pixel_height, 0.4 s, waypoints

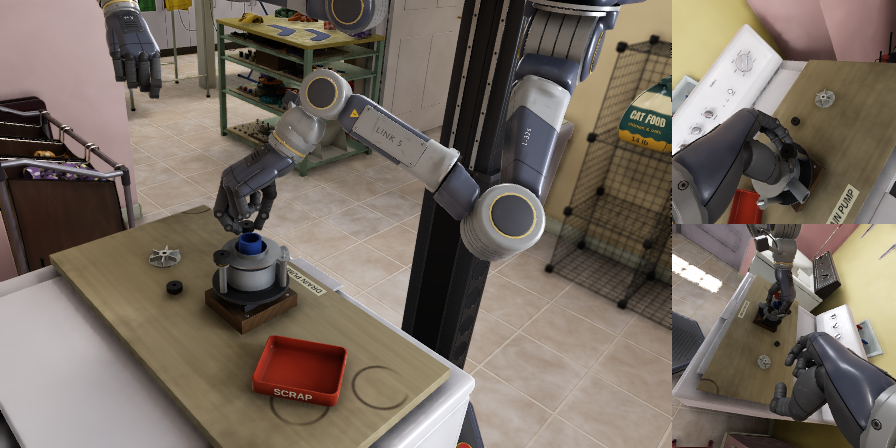R -311 294 927, 0 100 0, 53 0 -85, 16, tips 17 25 107, 17 68 108, 6 43 74, -10 40 66, -22 39 60. L -109 424 731, 0 100 1, 96 -1 29, 18, tips 15 -31 124, 24 -65 125, 7 -64 125, -10 -41 58, -21 -40 52. Base. Camera 567, 4 49 87, 100 -7 0

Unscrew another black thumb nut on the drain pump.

R147096273t500499500i500500500m500500500r499500500l501500500 L246223142498417500485t503490498i499505499m500504498r499499499l500499499 B500500500
